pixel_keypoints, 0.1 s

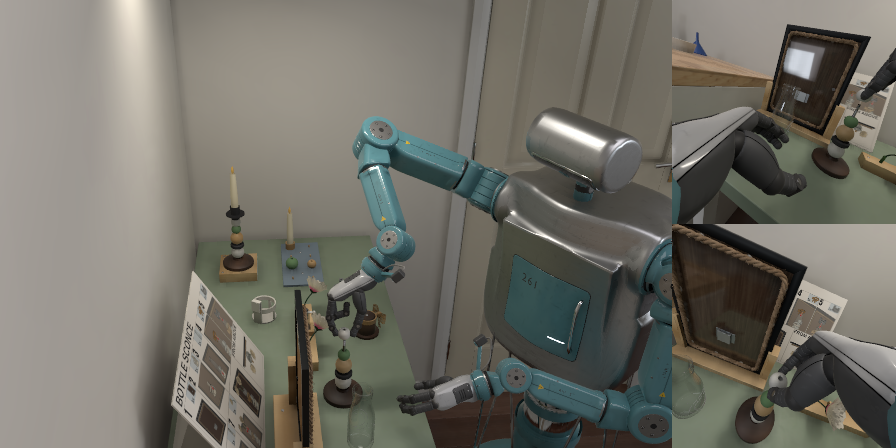R 18 234 1410, -4 99 16, -100 -4 1, 12, tips 15 29 124, 15 66 125, 6 45 63. L 166 372 1410, -74 19 64, 59 -27 76, 54, tips 15 -12 124, 21 -81 125, 4 -81 125. Base. Camera 1068, 2 -88 -48

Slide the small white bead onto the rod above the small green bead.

R509577500512657500503657500t501510497i501490498m500500500 L621749500t500500500i500500500m500500500 B500500500
